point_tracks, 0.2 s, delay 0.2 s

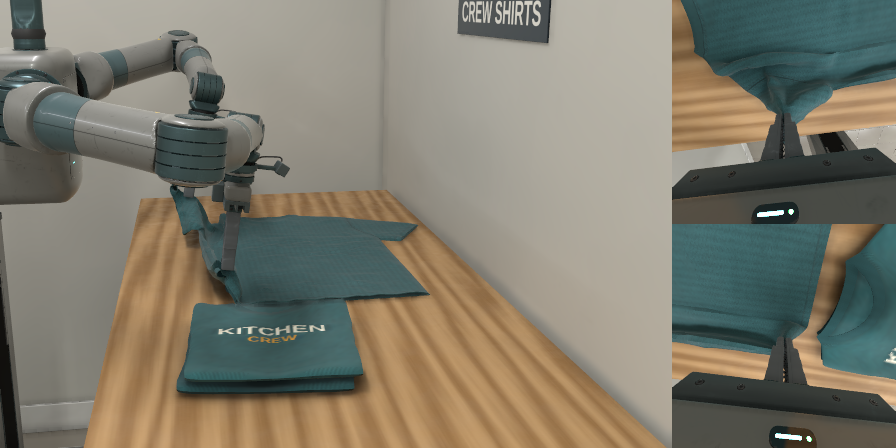R -211 76 1619, -14 96 23, 18 25 -95, 3. L -363 -79 2048, -21 95 21, 18 25 -95, 3. Base. Camera 564, 0 -97 -26
0: (233.7, 202.2, 1.592)
1: (226.6, 260.0, 1.630)
2: (227.2, 263.5, 1.608)
10: (196.4, 143.4, 2.022)
11: (188.2, 191.8, 2.036)
12: (188.1, 189.8, 2.059)
base: (0.000, 0.000, 0.000)

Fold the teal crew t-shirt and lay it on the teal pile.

0: (240.7, 203.1, 1.594)
1: (230.7, 260.7, 1.630)
2: (231.3, 263.8, 1.611)
10: (204.0, 147.5, 2.028)
11: (194.6, 195.5, 2.042)
12: (194.5, 193.5, 2.064)
